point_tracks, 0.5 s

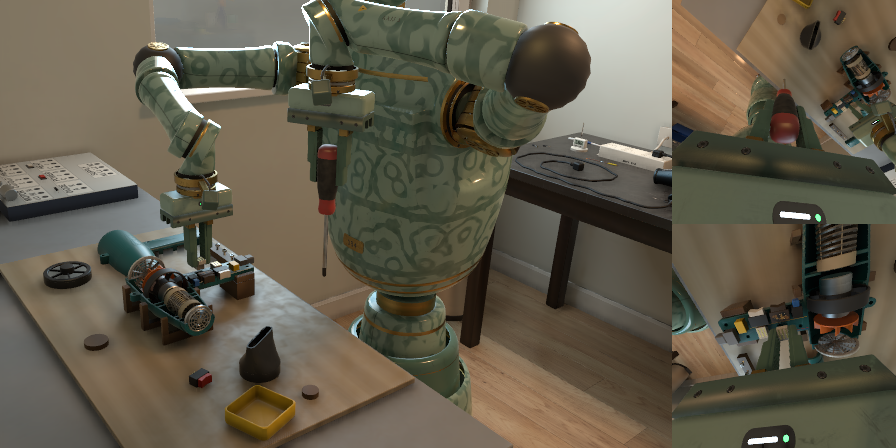R -235 57 1157, -4 93 37, -78 20 -59, 13. L -11 -71 964, -4 93 37, -93 -17 33, 29. Base. Camera 586, 4 -93 -37
0: (195.4, 190.1, 1.113)
1: (206.4, 254.3, 1.167)
2: (188.9, 258.8, 1.147)
10: (330.7, 89.0, 0.919)
11: (311.9, 170.7, 0.972)
12: (343.5, 175.8, 0.956)
base: (0.000, 0.000, 0.000)

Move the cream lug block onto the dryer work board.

0: (194.2, 186.8, 1.118)
1: (204.1, 251.1, 1.171)
2: (189.1, 254.9, 1.154)
10: (330.8, 88.8, 0.919)
11: (320.8, 172.0, 0.968)
12: (334.5, 174.2, 0.961)
